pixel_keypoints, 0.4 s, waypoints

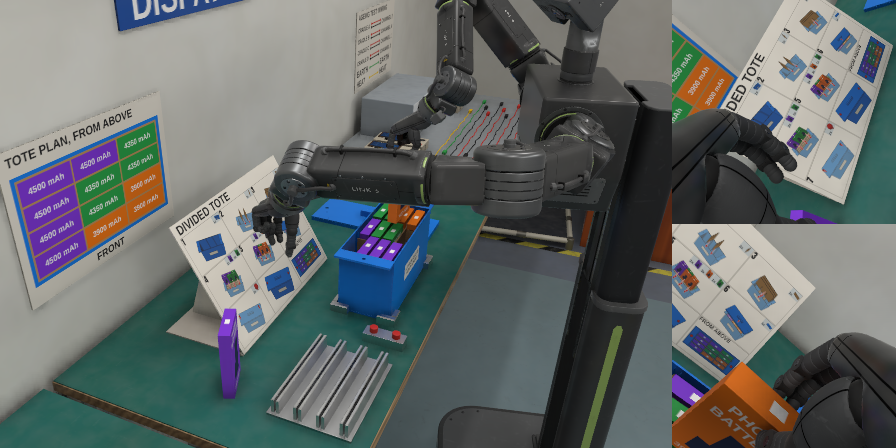R 149 -146 1397, -2 88 47, -90 -22 37, 16, tips 13 24 104, 20 53 105, 5 52 106, -9 34 49, -17 32 45. L -93 35 1078, -2 88 47, 52 41 -75, 36, tips 12 -15 104, 20 -64 105, 5 -63 105, -8 -34 55, -18 -33 50. Base. Camera 839, 2 -88 -47

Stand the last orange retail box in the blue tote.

R577339471578419474569416470t502519494i499491497m500490496r500500500l500501500 L444433500454539499439516503t500501500i500500500m501500500r500500499l500500500 B500501499
